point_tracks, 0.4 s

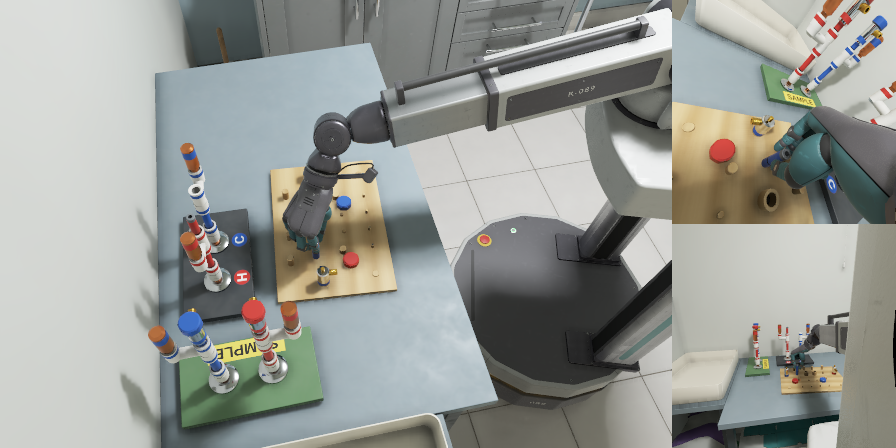R -41 37 1077, 2 55 84, -47 74 -48, 10, tips 15 34 123, 23 60 122, 7 58 124, -8 32 78, -18 32 70. Base. Camera 1803, -2 -55 -84
0: (310.7, 206.9, 0.976)
1: (317.9, 235.7, 1.084)
2: (310.7, 247.0, 1.070)
3: (0.015, 0.034, 0.123)
4: (0.023, 0.060, 0.122)
5: (0.007, 0.058, 0.124)
6: (-0.008, 0.032, 0.078)
7: (-0.018, 0.032, 0.070)
base: (0.000, 0.000, 0.000)

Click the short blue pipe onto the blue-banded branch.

0: (310.7, 207.0, 0.977)
1: (317.7, 236.0, 1.084)
2: (310.8, 246.8, 1.070)
3: (0.016, 0.037, 0.121)
4: (0.024, 0.059, 0.122)
5: (0.007, 0.059, 0.122)
6: (-0.009, 0.031, 0.078)
7: (-0.017, 0.032, 0.070)
